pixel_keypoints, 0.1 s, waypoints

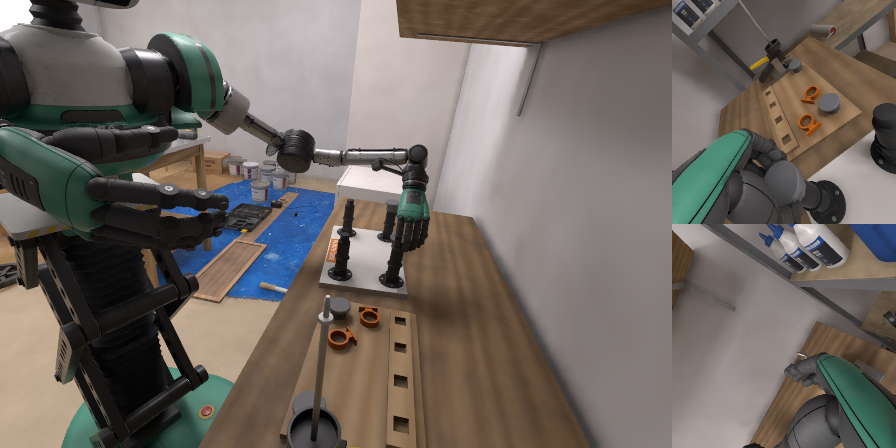R -144 -54 309, 72 -21 67, 59 68 -43, 96, tips 15 -12 123, 21 106 124, 4 106 125, -13 107 122, -28 104 102. L 162 47 807, -9 90 42, 15 -40 90, 31, tips 16 -23 123, 22 -71 125, 4 -68 125, -12 -64 122, -28 -67 109. Base. Camera 503, 9 -90 -42

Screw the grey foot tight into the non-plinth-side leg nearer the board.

R182436498331365500378474499 L571461501564524490559531512t500488497i500507498m501506498r500500500l500500500 B500500500
